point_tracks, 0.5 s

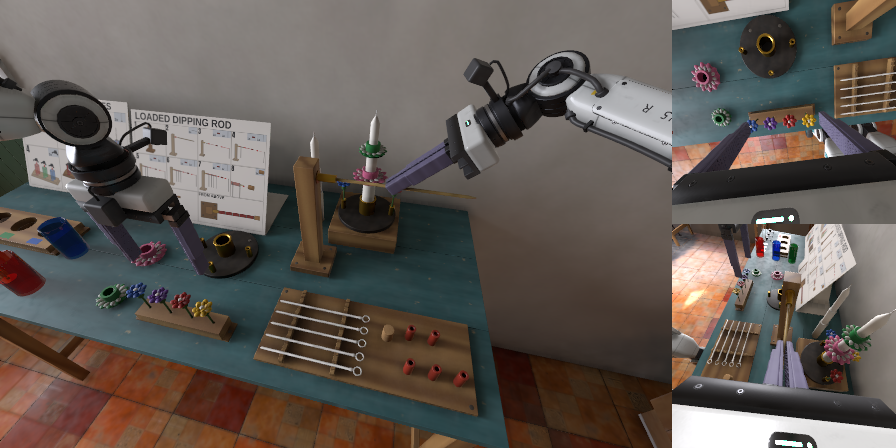R 108 -73 511, -69 41 60, 22 -67 71, 4. L -303 62 494, 0 73 68, 98 15 -16, 128. Base. Camera 553, 0 -73 -68
0: (455.6, 146.3, 0.439)
1: (393.3, 187.4, 0.502)
2: (394.3, 180.0, 0.520)
10: (131.5, 206.0, 0.412)
11: (202.7, 265.1, 0.482)
12: (129.6, 251.1, 0.506)
base: (0.000, 0.000, 0.000)

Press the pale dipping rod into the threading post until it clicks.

0: (442.0, 145.0, 0.442)
1: (382.0, 185.4, 0.507)
2: (383.1, 179.2, 0.521)
10: (131.4, 206.0, 0.412)
11: (202.6, 265.1, 0.482)
12: (129.6, 251.1, 0.506)
